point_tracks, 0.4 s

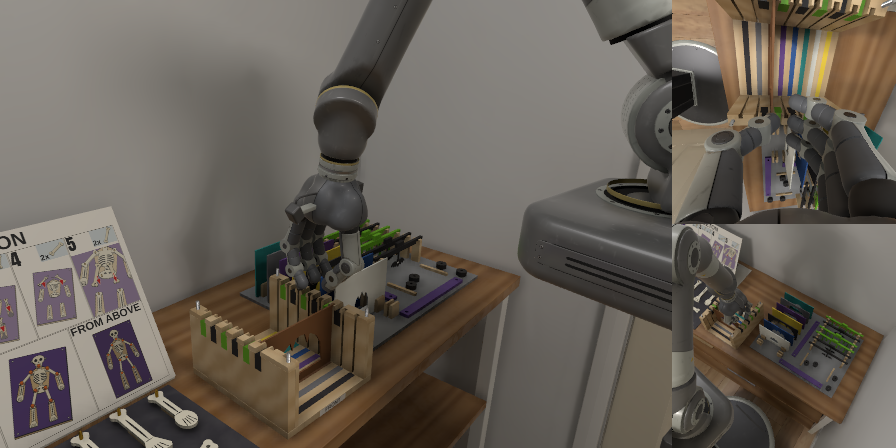R -23 83 880, -14 89 43, -75 -37 54, 8, tips 0 -17 176, 30 15 178, 0 15 178, -30 15 178. Base. Camera 559, 4 -94 -35
0: (331.1, 207.4, 0.829)
1: (327.6, 277.9, 0.872)
2: (314.7, 270.4, 0.887)
3: (0.000, -0.017, 0.176)
4: (0.030, 0.015, 0.178)
5: (0.000, 0.015, 0.178)
6: (-0.030, 0.015, 0.178)
base: (0.000, 0.000, 0.000)

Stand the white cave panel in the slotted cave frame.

0: (358.8, 191.0, 0.914)
1: (354.8, 256.0, 0.957)
2: (342.5, 249.6, 0.973)
4: (0.030, 0.014, 0.178)
5: (0.000, 0.014, 0.178)
6: (-0.030, 0.014, 0.178)
